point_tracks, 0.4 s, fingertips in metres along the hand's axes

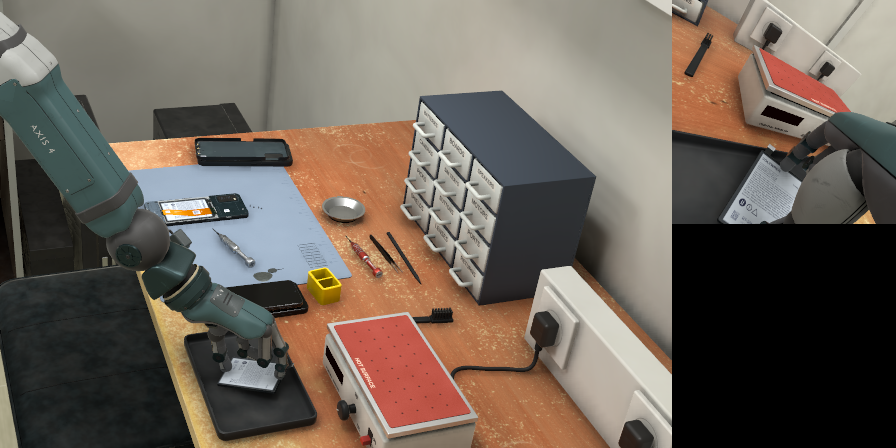R -110 188 1348, 9 81 58, 96 9 -27, 40, tips 15 10 125, 15 84 126, 6 45 64. Camera 910, 10 -84 -53
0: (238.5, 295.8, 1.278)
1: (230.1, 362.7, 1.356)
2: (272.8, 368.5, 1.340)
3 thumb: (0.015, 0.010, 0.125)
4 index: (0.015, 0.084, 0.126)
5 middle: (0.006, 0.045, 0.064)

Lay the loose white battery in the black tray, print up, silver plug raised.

0: (246.5, 299.2, 1.278)
1: (236.2, 364.7, 1.355)
2: (268.3, 371.2, 1.345)
3 thumb: (0.016, 0.034, 0.121)
4 index: (0.017, 0.059, 0.122)
